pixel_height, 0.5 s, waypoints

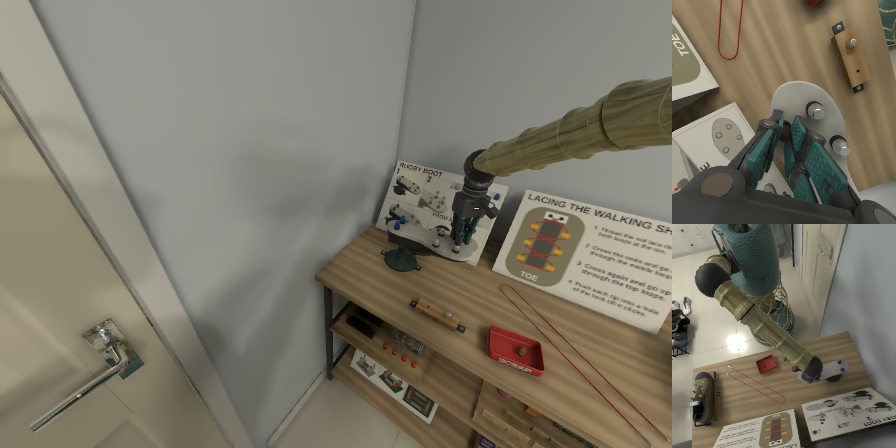R 389 494 659, 2 100 0, -99 2 -15, 13. Camera 672, 0 56 83, 100 0 0

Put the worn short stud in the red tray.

R459235177498367500487
